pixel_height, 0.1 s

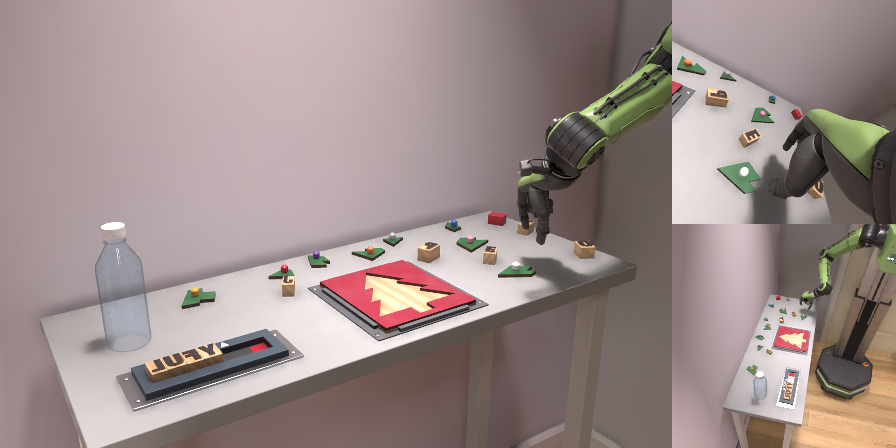R 345 413 1125, 4 100 8, -15 -7 99, 31, tips 15 15 125, 15 79 125, 6 44 74, -10 40 66. Base. Camera 491, -1 33 94, 100 3 0

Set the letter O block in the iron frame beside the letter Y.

R532228078500500500501t500500500m500500500r500500500 B454502457
